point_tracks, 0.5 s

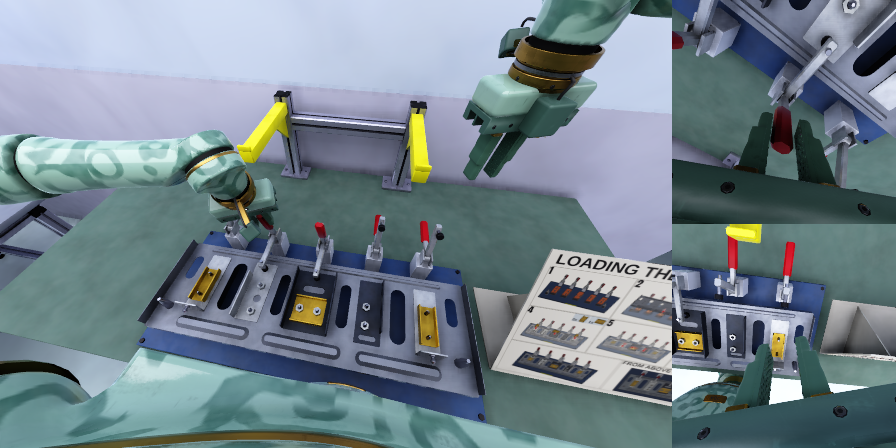R 222 -84 338, 1 61 79, 99 -14 10, 24. L -167 -7 508, 4 38 92, -97 23 -5, 24. Base. Head 10 52. Camera 589, 0 -62 -79
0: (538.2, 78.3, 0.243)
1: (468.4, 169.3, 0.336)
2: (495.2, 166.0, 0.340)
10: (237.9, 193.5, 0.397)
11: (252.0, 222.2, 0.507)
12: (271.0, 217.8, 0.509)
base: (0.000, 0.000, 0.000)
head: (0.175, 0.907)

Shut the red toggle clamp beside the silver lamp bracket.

0: (504.1, 85.5, 0.263)
1: (442.4, 170.2, 0.356)
2: (481.6, 164.9, 0.361)
10: (235.7, 193.2, 0.402)
11: (248.6, 223.5, 0.511)
12: (272.4, 217.3, 0.513)
base: (0.000, 0.000, 0.001)
